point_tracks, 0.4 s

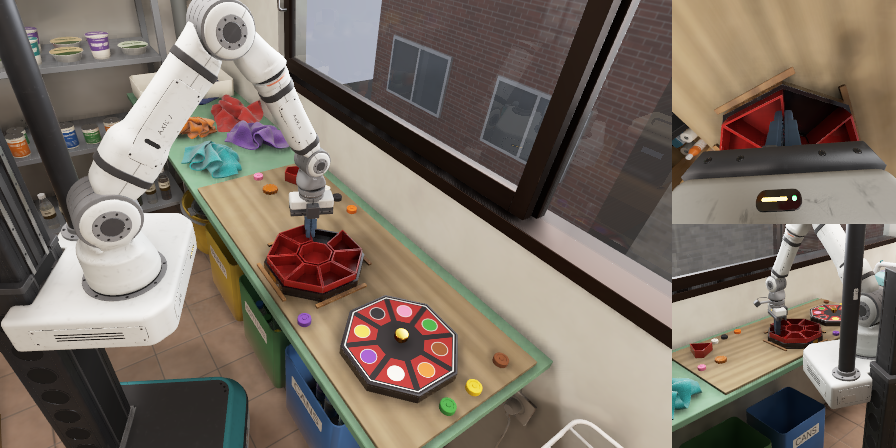R -71 22 1162, -6 80 60, 98 -6 18, 2. Base. Camera 1601, 6 -79 -61
0: (310.3, 194.4, 1.089)
1: (305.3, 231.4, 1.160)
2: (313.1, 230.9, 1.164)
base: (0.000, 0.000, 0.000)

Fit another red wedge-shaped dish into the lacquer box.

0: (310.2, 195.3, 1.091)
1: (305.5, 232.2, 1.162)
2: (312.8, 231.7, 1.165)
